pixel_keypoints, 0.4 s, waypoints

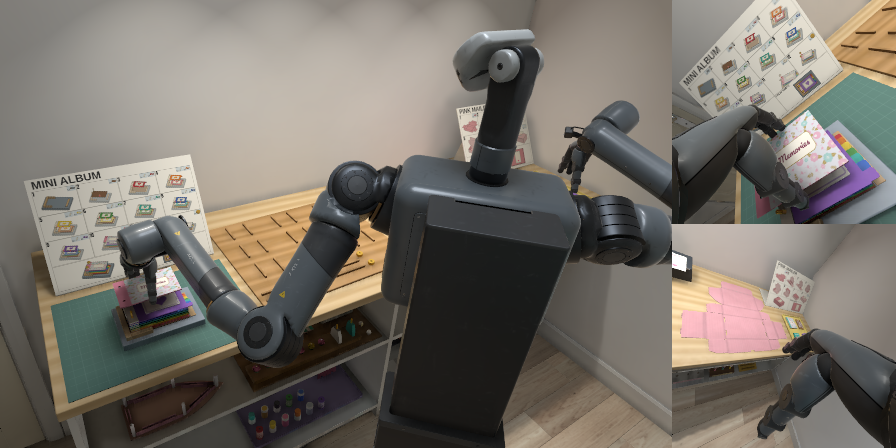R 617 -121 1246, -7 85 52, 21 -50 84, 96, tips 17 -13 122, 29 106 123, 6 107 125, -18 107 121. L -452 144 1129, -9 84 53, 53 49 -69, 93, tips 16 9 123, 28 -100 124, 6 -100 125, -14 -42 57. Base. Camera 847, 7 -85 -52

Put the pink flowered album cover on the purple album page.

R747366500 L312535499321616502311580493t500492502i500505501m500502500r500500500 B500500500
